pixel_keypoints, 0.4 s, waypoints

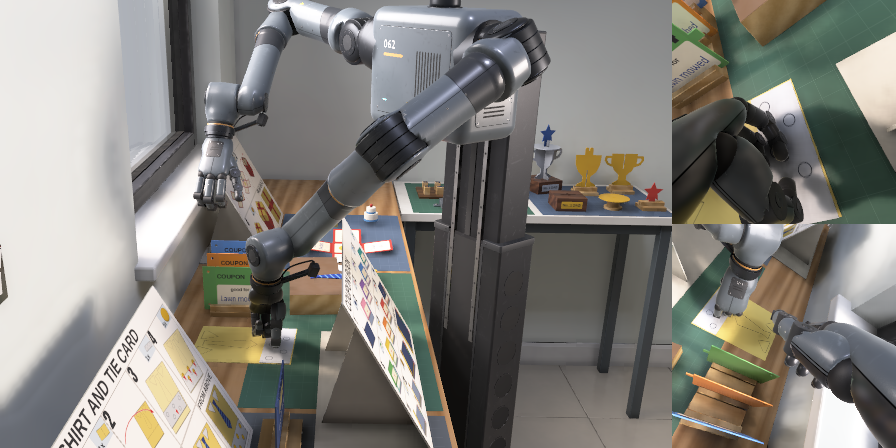R -246 -54 1592, 3 83 55, -19 55 -81, 0, tips 67 95 79, 27 81 104, 6 85 111, -16 79 106. L -126 251 1460, 5 100 -8, 21 -9 -97, 9, tips 18 -25 108, 25 -57 105, 6 -44 74, -13 -40 67. Base. Camera 717, 1 -95 -32

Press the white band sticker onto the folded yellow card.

R383391500391459500388466500t500501500i500500500m500500500r500500499 L437591515441679513439677517t500498500i501488505m500500500r500500500 B500500500
